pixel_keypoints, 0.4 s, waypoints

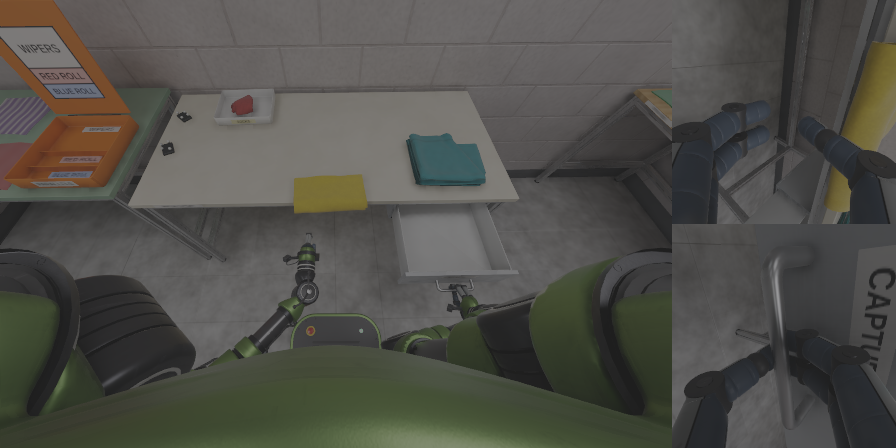R 477 259 907, -2 -41 91, -1 -91 -41, 0, tips 0 -6 142, 12 -1 143, -12 -2 143. L -101 72 889, -1 -38 93, -1 -93 -38, 22, tips 0 20 146, 12 -19 147, -12 -19 147. Base. Head 0 62. Camera 1575, 0 -47 -88

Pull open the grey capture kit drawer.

R634633488617602490618596490t500524485i500485490m500483489 L470549500474516497474535502t500500499i500500500m500500500 B500500500 E500500
